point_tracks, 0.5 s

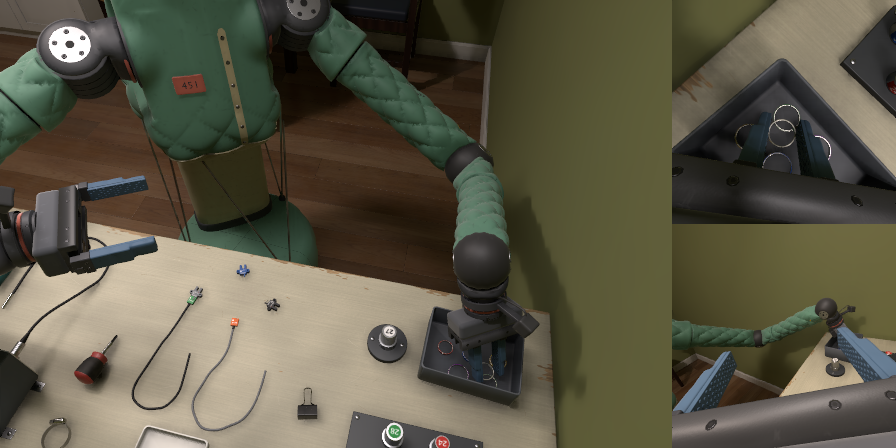R -256 -14 627, 93 -23 27, 35 68 -64, 110. L 257 247 805, 16 92 36, -95 24 -19, 29. Camera 810, 0 -63 -78
0: (40.5, 233.5, 0.594)
1: (136.6, 181.2, 0.668)
2: (145.7, 247.5, 0.585)
10: (483.3, 308.6, 0.762)
11: (474.0, 373.6, 0.800)
12: (499.6, 364.8, 0.809)

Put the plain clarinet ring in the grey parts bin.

0: (40.4, 233.4, 0.594)
1: (136.6, 181.2, 0.668)
2: (145.7, 247.5, 0.585)
10: (483.9, 306.9, 0.756)
11: (470.5, 373.8, 0.793)
12: (504.1, 362.3, 0.806)
